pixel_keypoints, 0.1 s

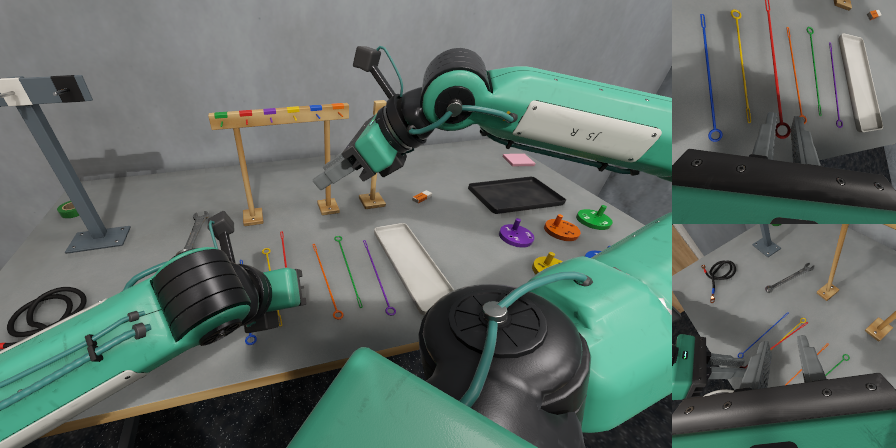R -12 -76 495, -70 36 61, 34 -59 73, 32. L -77 110 510, 24 20 95, 95 -22 -20, 18. Camera 497, 0 -80 -60

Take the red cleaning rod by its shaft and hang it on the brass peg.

R541354543476436523483408520 L384558486443564482432572476
